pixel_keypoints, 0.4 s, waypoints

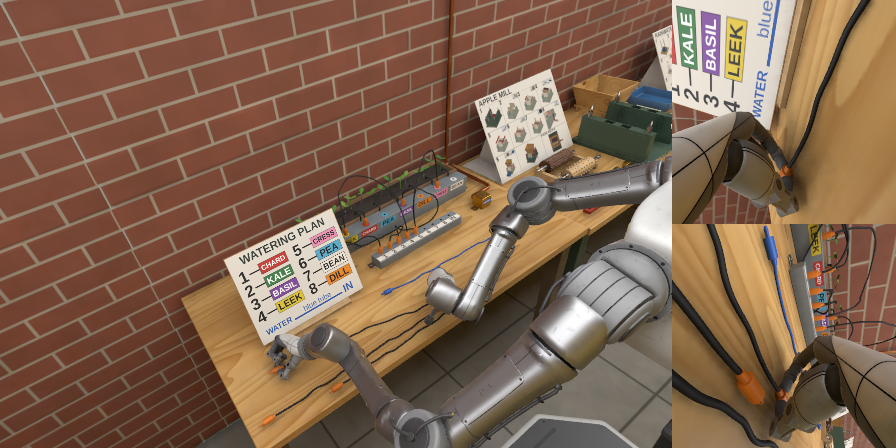R 360 208 1317, 68 34 65, -41 -55 73, 1, tips 18 37 121, 21 62 122, 7 47 69, -11 45 61. L -162 400 1167, -51 82 26, 48 52 -71, 1, tips 18 -38 122, 20 -63 123, 7 -47 75, -11 -44 67. Base. Camera 1003, -12 -79 -60

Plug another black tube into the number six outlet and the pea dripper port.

R594585501616601503613597498t502519492i501483491m500501499r500501500 L462667501442718503440713498t502478490i504521488m500500495r500498495 B500500500
